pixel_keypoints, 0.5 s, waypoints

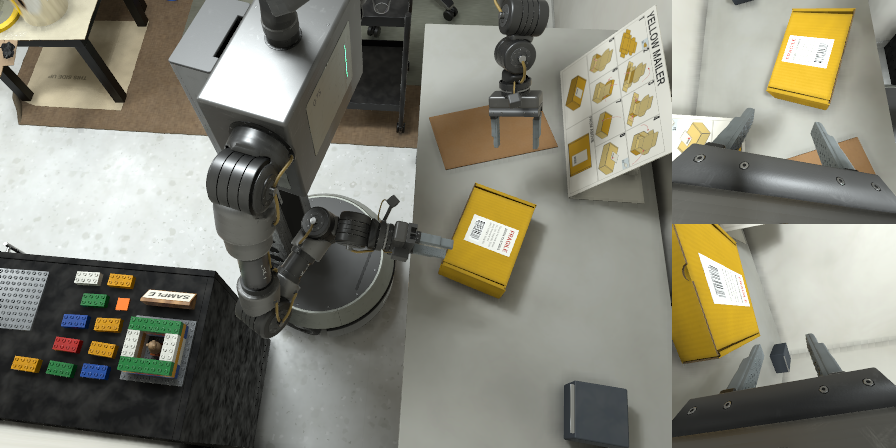R 242 56 1190, 98 20 -2, 5 -35 -93, 60. L 430 -195 1265, 18 85 49, -85 -12 52, 80. Base. Camera 2101, -7 -41 -91

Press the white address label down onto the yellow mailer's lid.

R554520500602544500610528500 L677306500657377500699379500 B500500500
